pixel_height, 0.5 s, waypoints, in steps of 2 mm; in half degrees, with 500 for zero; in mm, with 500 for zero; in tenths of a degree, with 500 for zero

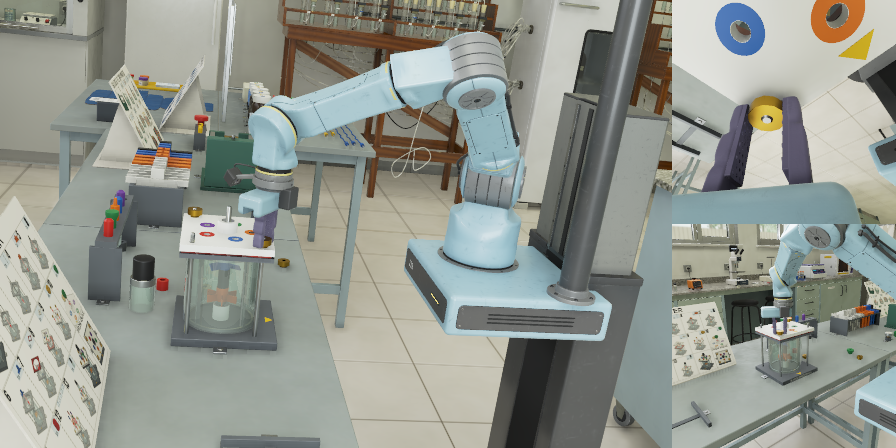R -67 440 1310, -1 100 -1, 41 1 91, 25. Base. Camera 1421, 4 29 96, 99 -12 0

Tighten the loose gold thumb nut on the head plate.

R267235491500501500515 B500500500
